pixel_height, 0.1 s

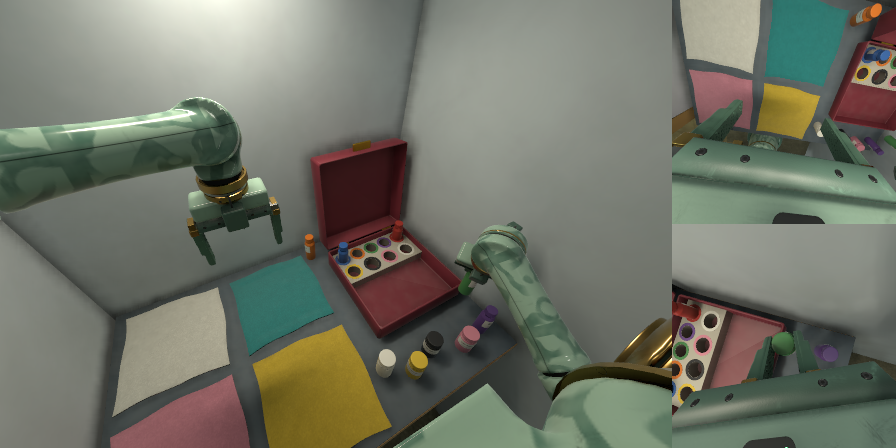R 357 523 412, 29 85 45, 83 1 -56, 27. L -165 343 326, 0 100 0, 90 0 43, 110. Camera 697, 0 66 75, 100 0 0

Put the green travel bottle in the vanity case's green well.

R465263178500490500496 L245245355
